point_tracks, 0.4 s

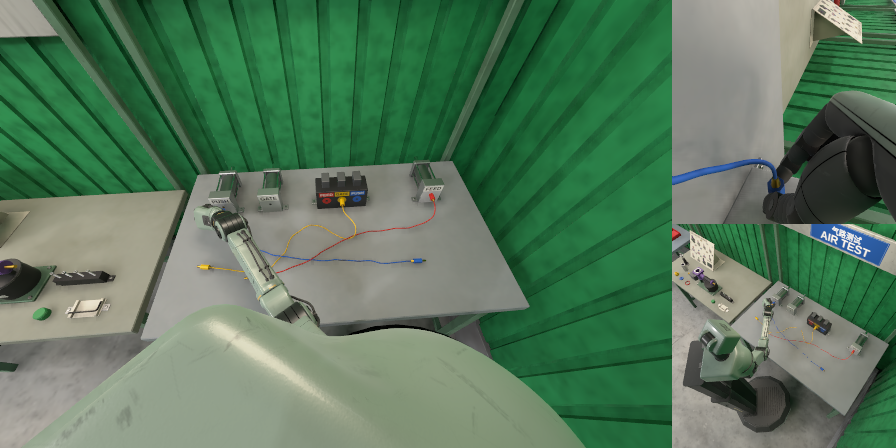R -434 -38 930, -5 -32 95, -100 6 -4, 4, tips 20 40 148, 21 71 150, 8 54 75, -14 52 68. Base. Head 43 54. Camera 790, 0 -58 -81
0: (205.3, 223.0, 0.816)
1: (222.7, 212.7, 0.931)
2: (216.2, 213.0, 0.930)
3: (0.020, 0.040, 0.148)
4: (0.021, 0.071, 0.150)
5: (0.008, 0.054, 0.075)
6: (-0.014, 0.052, 0.068)
base: (0.000, 0.000, 0.000)
head: (0.754, 0.949)

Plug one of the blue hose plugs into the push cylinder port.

0: (207.3, 219.3, 0.825)
1: (223.8, 209.5, 0.939)
2: (218.4, 209.8, 0.938)
3: (0.026, 0.086, 0.124)
4: (0.032, 0.027, 0.123)
5: (0.008, 0.054, 0.077)
6: (-0.014, 0.051, 0.069)
